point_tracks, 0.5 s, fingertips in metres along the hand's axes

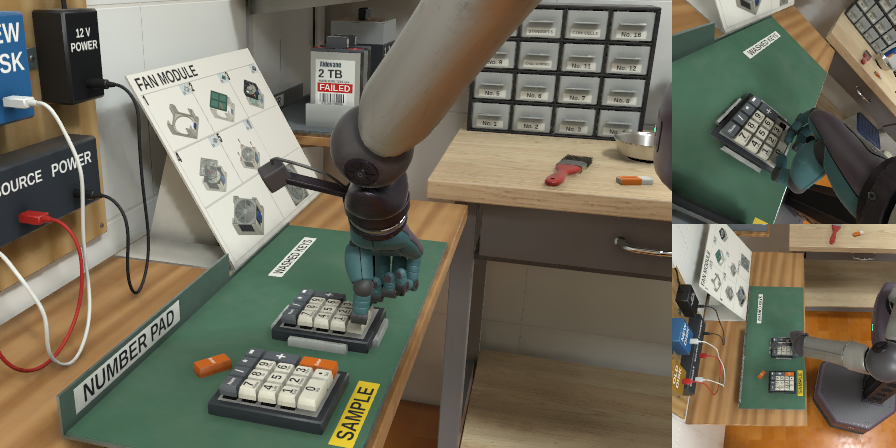R 33 107 813, -5 98 21, 22 -19 96, 9, tips 18 29 107, 18 62 104, 7 43 74, -9 40 65, -22 39 59. Base. Camera 398, 1 -95 -33
0: (371.1, 213.9, 0.788)
1: (362.4, 322.7, 0.799)
2: (367.1, 314.5, 0.826)
3 thumb: (0.018, 0.029, 0.107)
4 index: (0.018, 0.062, 0.104)
5 middle: (0.007, 0.043, 0.074)
6 ring: (-0.009, 0.040, 0.065)
7 little: (-0.022, 0.039, 0.059)
base: (0.000, 0.000, 0.000)

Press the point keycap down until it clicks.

0: (370.8, 224.5, 0.788)
1: (362.3, 334.1, 0.796)
2: (367.7, 324.5, 0.828)
3 thumb: (0.018, 0.028, 0.106)
4 index: (0.017, 0.069, 0.111)
7 little: (-0.021, 0.039, 0.059)
